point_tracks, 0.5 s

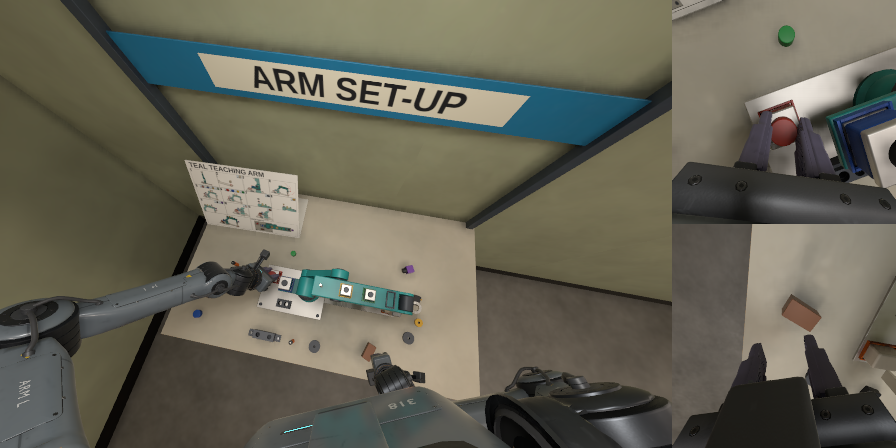R 133 451 714, 0 36 93, -19 -91 36, 45. L -246 192 862, 20 12 97, 76 61 -24, 28. Base. Camera 1704, 0 -36 -93
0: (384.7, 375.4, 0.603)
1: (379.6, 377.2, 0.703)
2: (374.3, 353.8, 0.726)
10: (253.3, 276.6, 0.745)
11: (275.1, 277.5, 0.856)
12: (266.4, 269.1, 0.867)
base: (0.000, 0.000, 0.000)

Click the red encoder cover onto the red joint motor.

0: (384.7, 375.2, 0.603)
1: (379.6, 377.1, 0.703)
2: (374.3, 353.7, 0.726)
10: (254.2, 276.9, 0.753)
11: (274.7, 276.8, 0.865)
12: (268.1, 270.4, 0.874)
